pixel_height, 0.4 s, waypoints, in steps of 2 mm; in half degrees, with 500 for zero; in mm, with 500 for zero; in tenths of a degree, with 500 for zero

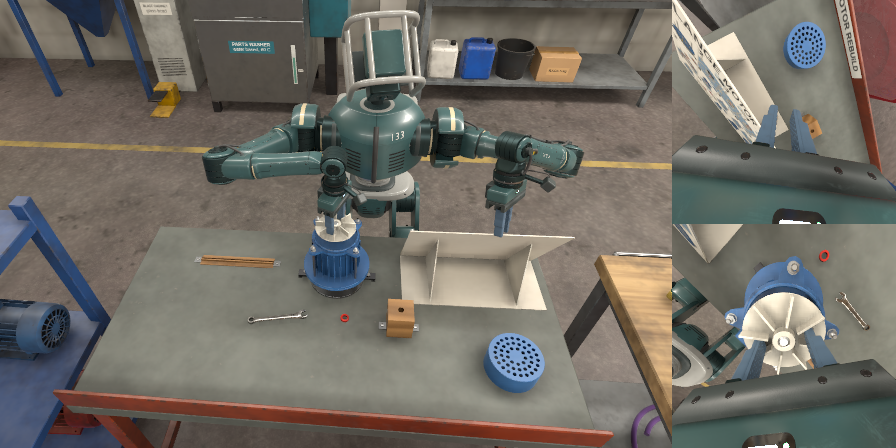R -14 842 876, 0 100 0, -46 0 -89, 54. L 391 751 754, 4 96 -27, -69 -17 -71, 19. Base. Camera 1839, -1 69 72, 100 1 0

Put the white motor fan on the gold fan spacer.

R335225493500500500497 L501228543 B500500500
